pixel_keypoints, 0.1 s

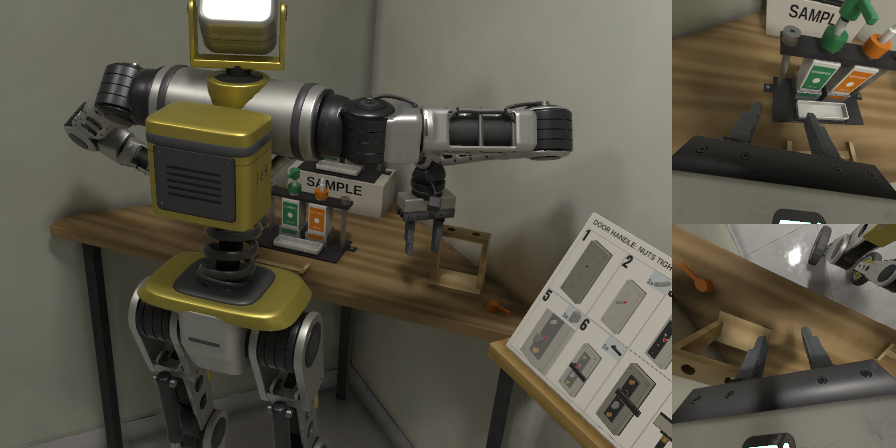R 181 49 1543, -3 91 40, -96 8 -27, 47. L -196 -17 1691, 35 25 90, 87 26 -41, 60. Base. Camera 848, 5 -89 -45

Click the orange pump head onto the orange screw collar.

R611475490620551493592557490 L390466500 B500500500
